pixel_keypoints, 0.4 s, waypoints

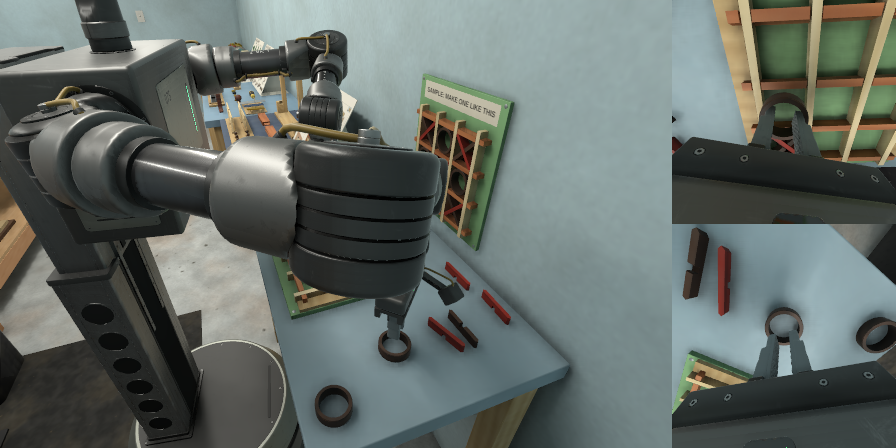R 108 184 623, 3 83 55, -44 51 -74, 16. L -28 8 900, 3 83 55, 6 55 -83, 25. Base. Camera 563, -3 -83 -55

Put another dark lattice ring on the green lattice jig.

R562592522561653519555675520 L486446503489516499488498506 B500500500
